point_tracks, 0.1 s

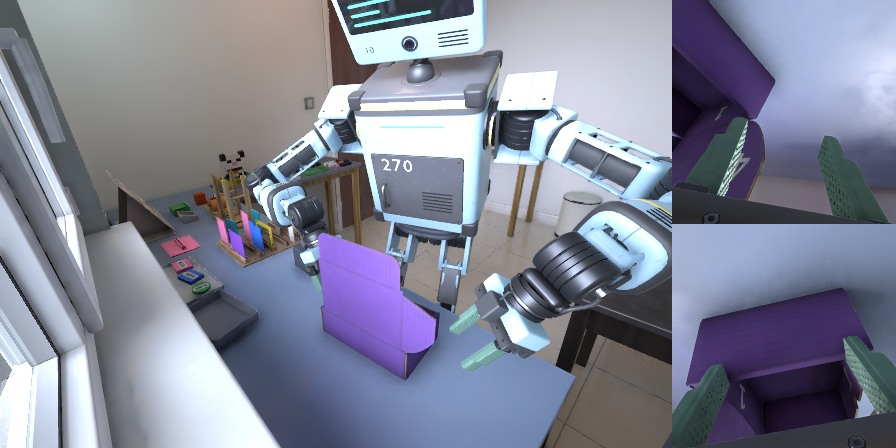R 10 160 782, 41 91 7, 66 -35 67, 90. L 215 202 515, -47 70 53, -2 59 -80, 56. Base. Camera 552, -7 -91 -41
0: (319.4, 243.0, 0.773)
1: (324.2, 296.7, 0.745)
2: (352.3, 275.6, 0.819)
10: (520.1, 303.4, 0.451)
11: (471.0, 365.8, 0.484)
12: (456.6, 324.2, 0.545)
base: (0.000, 0.000, 0.000)

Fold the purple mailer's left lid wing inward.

0: (320.2, 246.7, 0.778)
1: (324.3, 300.1, 0.751)
2: (352.1, 279.0, 0.825)
10: (522.5, 320.6, 0.428)
11: (461.2, 376.9, 0.466)
12: (454.4, 333.6, 0.527)
base: (0.000, 0.000, -0.001)
